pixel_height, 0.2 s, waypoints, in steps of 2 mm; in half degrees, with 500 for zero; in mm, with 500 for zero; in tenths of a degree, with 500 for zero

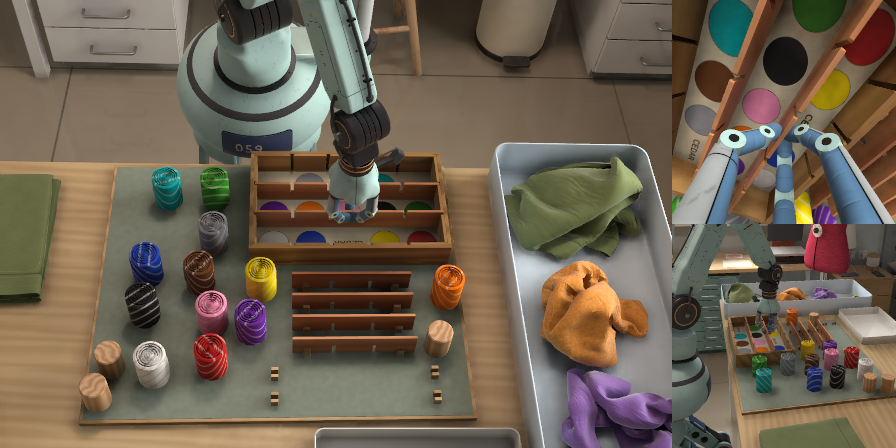R 89 1317 976, 0 100 3, 4 3 -100, 0, tips 0 -11 146, 4 4 145, -6 4 144. Base. Camera 2206, 4 81 59, 100 -5 0

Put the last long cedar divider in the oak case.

R349215442500500500499t500499500i501501500m499501500 B499500500
